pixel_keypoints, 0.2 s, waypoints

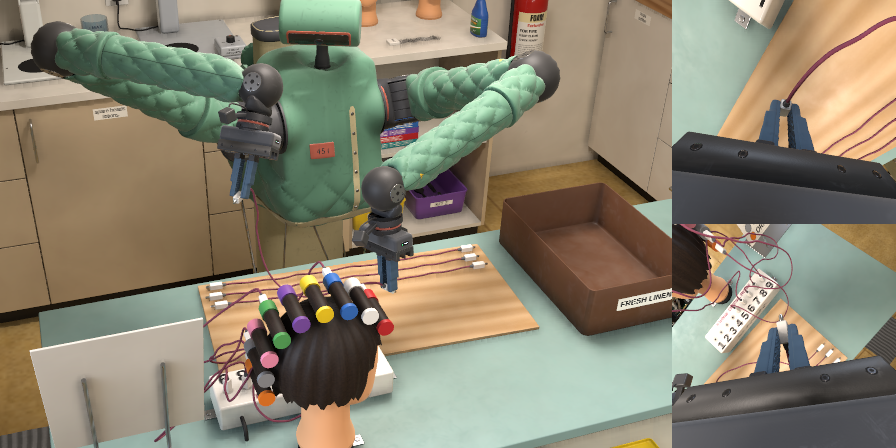R -185 -62 1783, -19 98 -3, -94 -17 30, 12. L 108 122 1896, 7 92 38, -61 -26 75, 12. Base. Camera 1210, 0 -85 -52

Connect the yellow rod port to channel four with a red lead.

R419361479417454480407454476 L541512492534594483541598488 B500500500
